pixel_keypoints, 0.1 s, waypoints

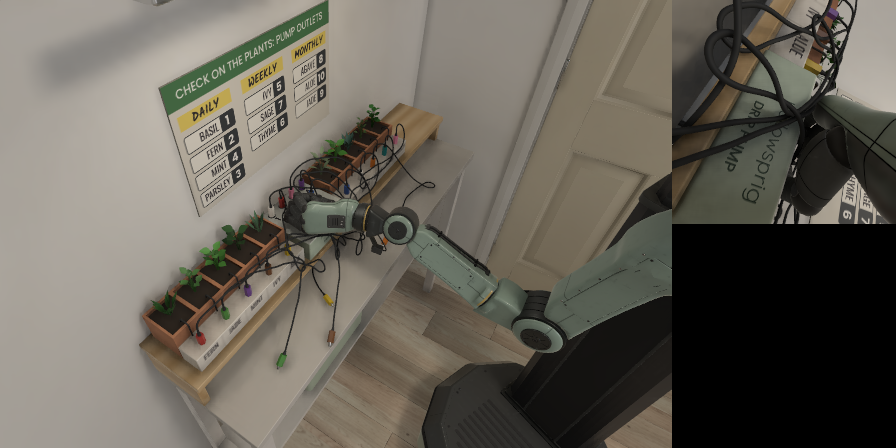R -88 -54 1048, -54 -48 69, -84 29 -46, 1, tips 21 41 128, 25 70 130, 8 53 85, -13 48 75. Base. Camera 884, 0 -70 -72

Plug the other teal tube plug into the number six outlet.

R490503499469464500458469497t501496500i499505500m500500505r500499504 B500500500
